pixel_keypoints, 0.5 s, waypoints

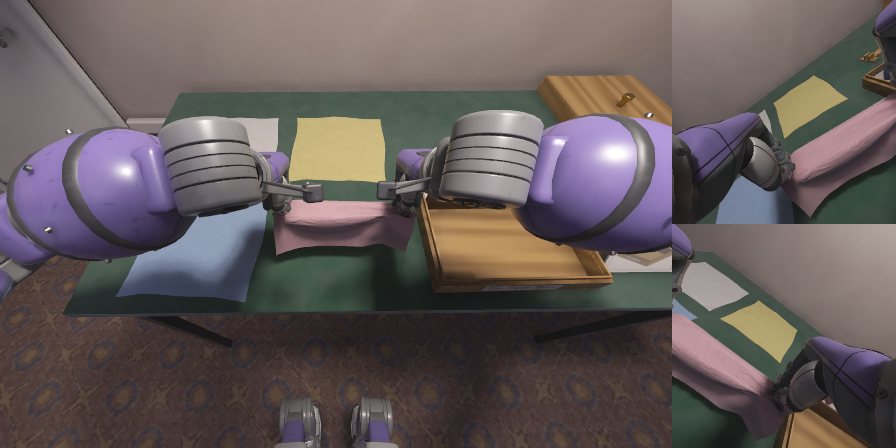R 112 -36 443, 0 53 85, -3 -84 53, 0, tips 16 40 124, 22 51 126, 3 46 125, -12 47 121. L -90 -31 439, 0 53 85, 3 85 -53, 0, tips 15 -40 123, 22 -46 124, 2 -47 125, -12 -47 122. Base. Head 0 58. Camera 1295, 0 -53 -85

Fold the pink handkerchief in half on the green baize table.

R571403645558480612556464615t503527488i496480491m502492495r500500500 L439407647t503476489i497514493m502508496r500500500 B500500500
